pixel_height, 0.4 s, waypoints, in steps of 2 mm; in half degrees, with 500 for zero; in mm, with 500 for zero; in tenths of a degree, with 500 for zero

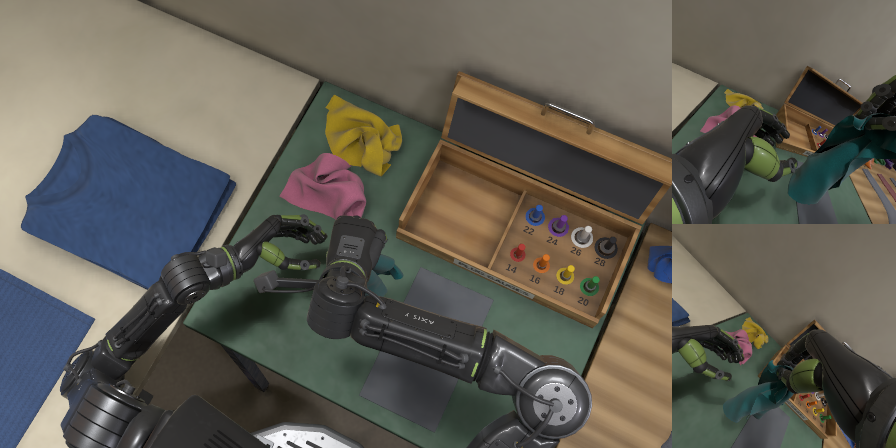R -33 1229 413, 4 98 18, 20 -18 96, 0, tips 16 47 122, 19 59 126, 5 55 126, -13 49 122, -28 50 109. L -93 1338 450, 92 36 -18, -19 -1 -98, 32, tips 15 -23 125, 21 -71 125, 4 -71 126, -13 -72 122, -27 -74 109. Base. Camera 2371, -4 94 35, 100 4 0

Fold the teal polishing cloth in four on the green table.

R348248572t504526485i501476490m501489494r500500500l500501500 L314249516500500500501t500500500i500500500m500500500r500500500l500499500 B500500500
